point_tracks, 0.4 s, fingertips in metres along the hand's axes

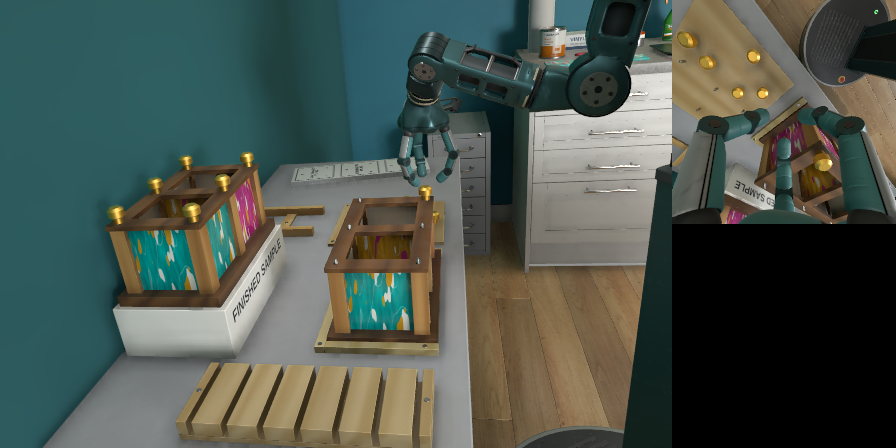R 177 -97 1092, 11 91 39, 13 37 -92, 40, tips 0 -29 152, 24 14 152, -25 14 153. Base. Camera 525, -11 -91 -40
0: (421.8, 113.5, 1.046)
1: (420.9, 169.5, 1.120)
2: (429.4, 178.5, 1.065)
3 thumb: (0.000, -0.029, 0.152)
4 index: (0.024, 0.014, 0.152)
5 middle: (-0.025, 0.014, 0.153)
base: (0.000, 0.000, 0.000)

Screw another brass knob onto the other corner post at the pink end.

0: (427.3, 135.1, 1.129)
1: (423.5, 186.0, 1.204)
2: (437.4, 194.4, 1.150)
